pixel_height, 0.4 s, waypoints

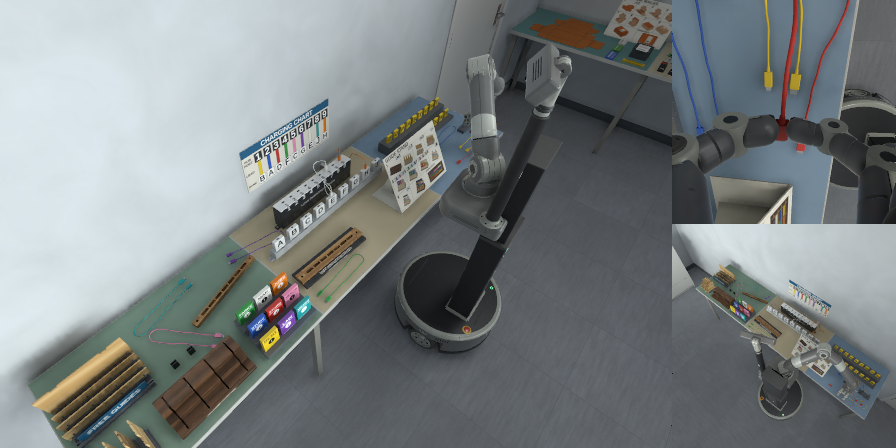R 759 1285 1775, -4 99 13, 72 12 -69, 5, tips 0 -17 158, 30 104 171, 0 12 160, -30 105 171. Base. Camera 1442, 0 76 65, 100 0 0

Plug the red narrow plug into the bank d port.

R486109257547506476495t500508495i500493504m500487493r500494503 B500500500
